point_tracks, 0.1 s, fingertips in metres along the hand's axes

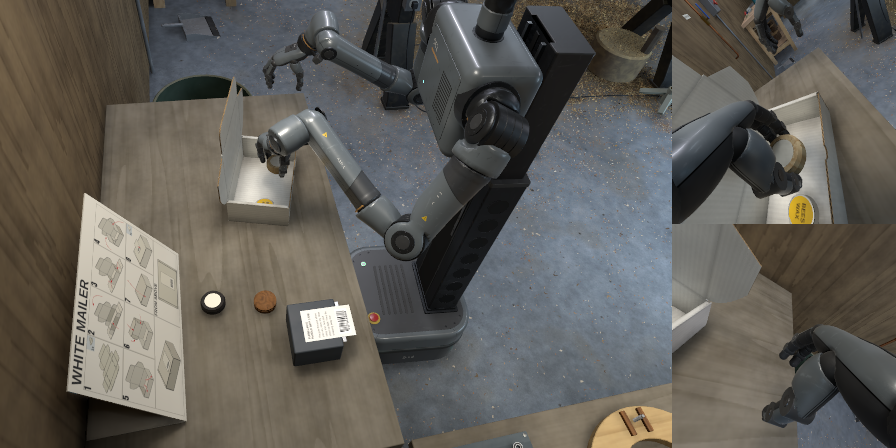R -154 -420 1519, -10 61 79, -99 -16 -1, 68, tips 17 4 123, 27 89 125, 6 89 124, -16 89 121. L -156 -161 1349, -10 61 79, 41 74 -53, 50, tips 16 -13 123, 27 -80 124, 6 -80 124, -15 -74 121. Base. Camera 1105, 10 -61 -79
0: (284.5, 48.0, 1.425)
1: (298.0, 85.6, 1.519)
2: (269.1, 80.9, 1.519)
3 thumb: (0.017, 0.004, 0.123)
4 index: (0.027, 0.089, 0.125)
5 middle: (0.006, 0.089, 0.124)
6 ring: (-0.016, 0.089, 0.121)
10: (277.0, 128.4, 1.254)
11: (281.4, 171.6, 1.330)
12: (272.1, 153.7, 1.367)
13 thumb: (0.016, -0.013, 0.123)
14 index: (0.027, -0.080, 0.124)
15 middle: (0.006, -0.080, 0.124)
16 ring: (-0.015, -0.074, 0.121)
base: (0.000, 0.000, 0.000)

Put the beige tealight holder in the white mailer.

0: (284.5, 48.0, 1.425)
1: (298.0, 85.5, 1.519)
2: (269.1, 81.0, 1.519)
3 thumb: (0.017, 0.005, 0.123)
4 index: (0.027, 0.088, 0.125)
5 middle: (0.006, 0.088, 0.124)
10: (277.7, 116.4, 1.277)
11: (280.1, 157.9, 1.356)
12: (274.6, 143.9, 1.387)
13 thumb: (0.017, -0.030, 0.121)
14 index: (0.026, -0.070, 0.123)
15 middle: (0.006, -0.074, 0.123)
